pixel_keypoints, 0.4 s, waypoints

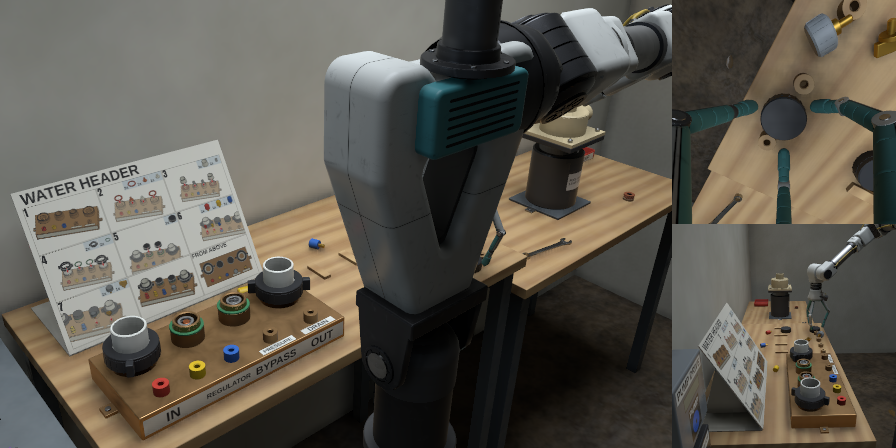R 290 64 1498, -1 89 46, -66 -35 66, 69, tips 0 -41 200, 35 21 199, -36 20 199. Base. Camera 787, 1 -88 -47

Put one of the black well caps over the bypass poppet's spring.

R637477504649563503615538505t500500500i500500500m500500500 B500500500
